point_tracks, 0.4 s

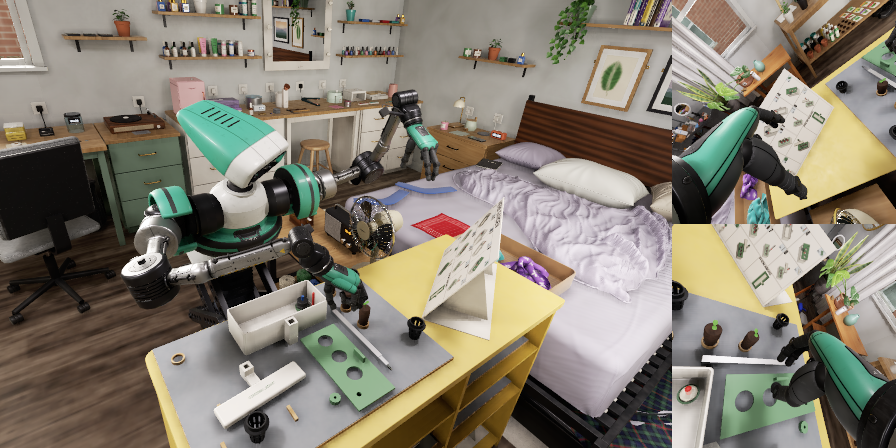R 17 201 961, -4 88 48, 99 -2 12, 34, tips 15 24 124, 24 72 126, 6 74 125, -10 41 66, -21 39 59. L 251 -167 1198, -6 88 48, -59 -42 69, 96, tips 15 12 123, 24 -105 124, 6 -106 125, -10 -40 66, -21 -39 59. Base. Camera 1583, 6 -88 -48
0: (344.4, 263.7, 0.904)
1: (331.1, 304.0, 0.958)
2: (352.5, 303.0, 0.964)
3: (0.015, 0.024, 0.124)
4: (0.024, 0.072, 0.126)
5: (0.006, 0.074, 0.125)
6: (-0.010, 0.041, 0.066)
7: (-0.021, 0.039, 0.059)
10: (422.0, 131.3, 1.141)
11: (402.3, 163.7, 1.238)
12: (429.8, 175.7, 1.158)
13: (0.015, 0.012, 0.123)
14: (0.024, -0.105, 0.124)
15: (0.006, -0.106, 0.125)
16: (-0.010, -0.040, 0.066)
17: (-0.021, -0.039, 0.059)
base: (0.000, 0.000, 0.000)

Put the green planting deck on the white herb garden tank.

0: (359.9, 283.3, 0.882)
1: (347.6, 325.0, 0.931)
2: (363.9, 320.6, 0.948)
3: (0.015, 0.028, 0.124)
4: (0.024, 0.065, 0.125)
5: (0.006, 0.068, 0.125)
6: (-0.010, 0.040, 0.065)
10: (422.0, 131.3, 1.141)
11: (402.3, 163.7, 1.238)
12: (429.8, 175.7, 1.159)
14: (0.023, -0.106, 0.124)
17: (-0.021, -0.039, 0.060)
